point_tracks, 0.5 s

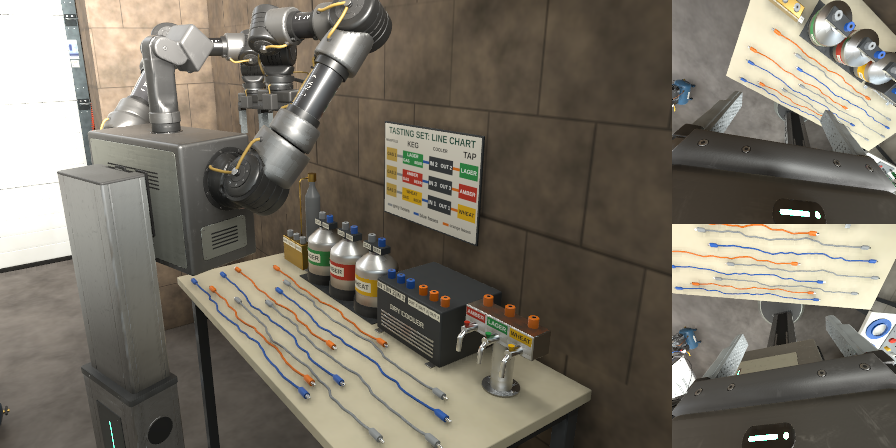R -130 -203 1320, 2 95 31, 77 18 -61, 110. L -257 -302 1764, 2 95 30, 77 18 -61, 110. Base. Camera 785, -2 -95 -30
0: (279.0, 88.7, 1.284)
1: (263.0, 137.2, 1.360)
2: (300.9, 142.0, 1.280)
10: (253.3, 92.1, 1.728)
11: (269.6, 131.6, 1.725)
12: (242.4, 128.6, 1.804)
base: (0.000, 0.000, 0.000)

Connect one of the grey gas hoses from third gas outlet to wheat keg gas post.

0: (278.5, 88.8, 1.284)
1: (262.6, 137.3, 1.361)
2: (300.5, 142.0, 1.281)
10: (252.8, 92.0, 1.728)
11: (269.2, 131.5, 1.725)
12: (241.9, 128.5, 1.804)
base: (-0.005, 0.000, -0.137)
